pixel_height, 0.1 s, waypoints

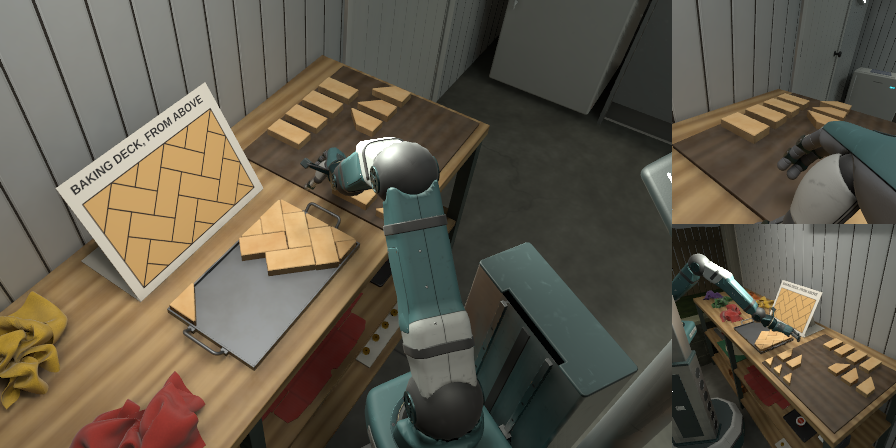R -24 1034 1047, -52 82 25, 35 -6 93, 59, tips 15 10 124, 21 84 125, 4 84 126. Base. Camera 1114, 2 76 65, 100 -3 0

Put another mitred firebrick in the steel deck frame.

R314174079500499500499t500500500i500501500m500500500 B500500441
